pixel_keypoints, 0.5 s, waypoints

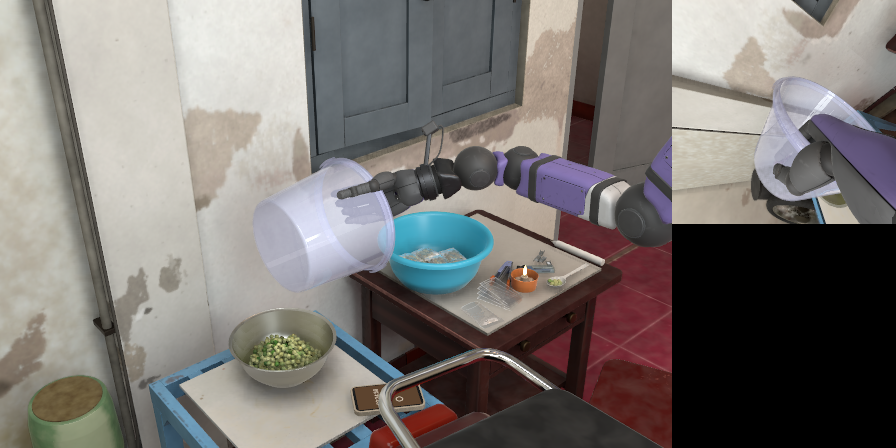R 11 -49 1328, -84 18 -50, -47 21 86, 0, tips 15 43 121, 22 59 122, 4 53 122, -13 49 117, -28 64 107. Base. Camera 900, -4 -89 -46

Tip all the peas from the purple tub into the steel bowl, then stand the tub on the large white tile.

R579389513531436526527437527t497521489i499485495m501496498r501496498l500500500
